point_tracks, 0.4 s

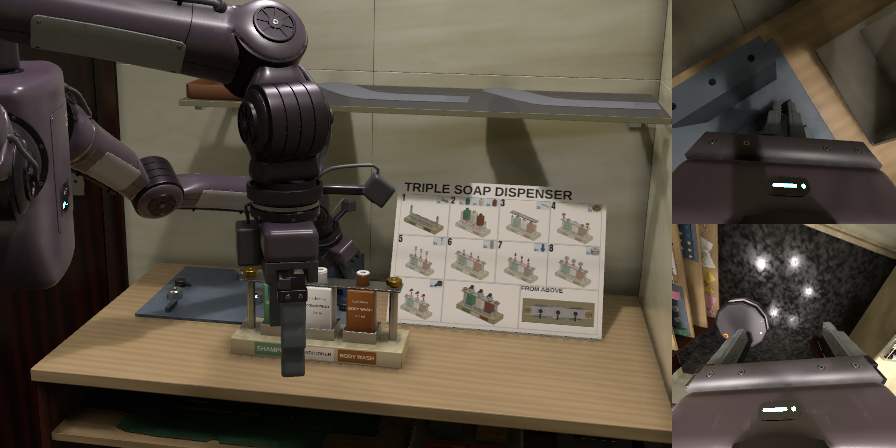R -48 107 903, -1 96 28, 16 27 -95, 110. L 29 124 2046, 36 75 56, 67 20 -71, 8. Base. Camera 721, 1 -96 -28
0: (284.1, 214.5, 0.870)
1: (277.9, 311.0, 0.965)
2: (292.6, 364.2, 0.842)
10: (328.1, 239.3, 1.979)
11: (352.9, 282.0, 2.036)
12: (344.0, 278.8, 2.056)
base: (0.000, 0.000, 0.000)

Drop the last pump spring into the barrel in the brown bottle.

0: (284.2, 214.5, 0.870)
1: (278.0, 310.9, 0.965)
2: (292.7, 364.2, 0.842)
10: (328.5, 229.4, 1.967)
11: (353.2, 272.5, 2.024)
12: (344.2, 269.4, 2.044)
